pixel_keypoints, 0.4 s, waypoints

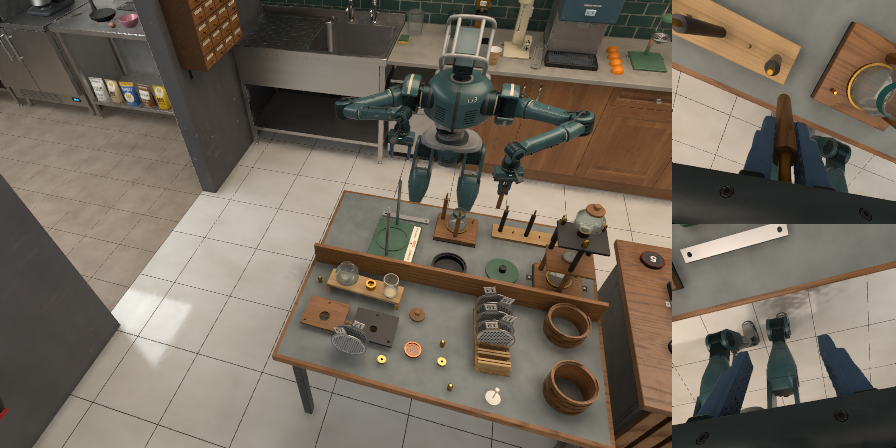R 291 -312 1960, 4 69 72, -95 -19 24, 65. L 704 -137 1826, 5 69 72, -99 -3 10, 18. Base. Camera 1480, -5 -69 -73

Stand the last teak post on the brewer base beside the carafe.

R564363500 L649434516642465515646466515 B500500500
